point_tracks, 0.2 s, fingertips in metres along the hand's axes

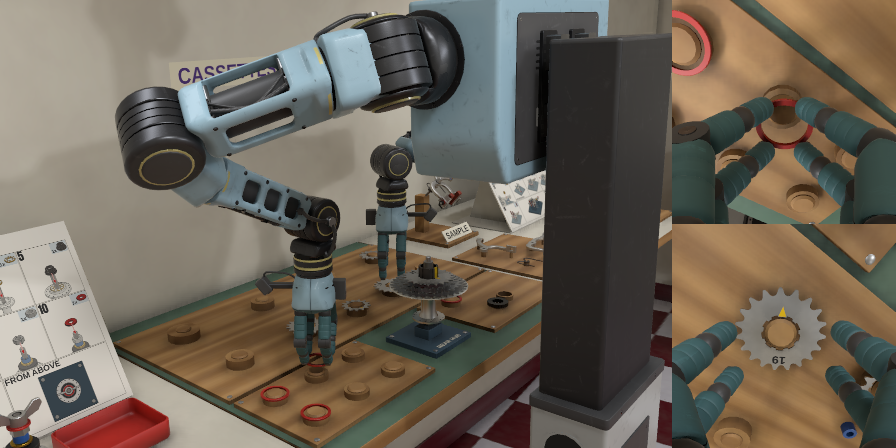R 118 89 1434, 4 96 26, -12 26 -96, 63, tips 19 -39 131, 19 40 131, -19 39 131, -19 -39 131. L -29 203 1094, 4 96 27, 12 -27 95, 14, tips 19 15 130, 19 -15 131, -19 -15 131, -19 15 131. Base. Camera 530, -4 -96 -27
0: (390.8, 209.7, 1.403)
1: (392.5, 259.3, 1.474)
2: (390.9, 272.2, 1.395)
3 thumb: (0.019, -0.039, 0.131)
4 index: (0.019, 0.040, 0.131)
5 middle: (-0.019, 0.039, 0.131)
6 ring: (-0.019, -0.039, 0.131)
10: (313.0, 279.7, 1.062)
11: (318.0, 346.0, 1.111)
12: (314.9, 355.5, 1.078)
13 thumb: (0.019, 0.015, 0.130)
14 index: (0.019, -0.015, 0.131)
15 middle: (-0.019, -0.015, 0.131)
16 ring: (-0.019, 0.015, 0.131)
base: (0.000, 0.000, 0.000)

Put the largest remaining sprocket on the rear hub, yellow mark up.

0: (390.8, 209.7, 1.403)
1: (392.5, 259.2, 1.474)
2: (390.9, 272.2, 1.394)
3 thumb: (0.019, -0.040, 0.131)
5 middle: (-0.019, 0.040, 0.131)
6 ring: (-0.019, -0.040, 0.131)
10: (331.1, 248.9, 1.073)
11: (334.9, 317.7, 1.114)
12: (333.3, 322.7, 1.095)
13 thumb: (0.018, 0.007, 0.127)
14 index: (0.019, -0.002, 0.125)
15 middle: (-0.019, -0.001, 0.125)
16 ring: (-0.019, 0.002, 0.125)
